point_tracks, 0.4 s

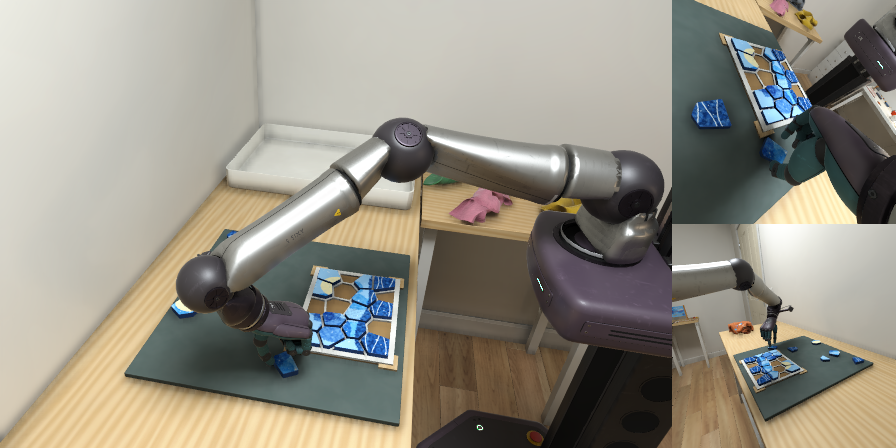R -86 217 799, -2 84 54, 86 -26 43, 24, tips 15 19 124, 15 74 125, 6 43 74, -10 40 66, -21 39 60. Base. Camera 659, 5 -85 -53
0: (281.4, 297.9, 0.734)
1: (272.3, 356.5, 0.789)
2: (295.9, 346.8, 0.808)
3: (0.015, 0.019, 0.124)
4: (0.015, 0.074, 0.125)
5: (0.006, 0.043, 0.074)
6: (-0.010, 0.040, 0.066)
7: (-0.021, 0.039, 0.060)
base: (0.000, 0.000, 0.000)

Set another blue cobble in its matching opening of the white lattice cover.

0: (280.9, 303.2, 0.739)
1: (271.9, 360.9, 0.795)
2: (295.5, 351.5, 0.814)
4: (0.014, 0.074, 0.125)
6: (-0.011, 0.040, 0.066)
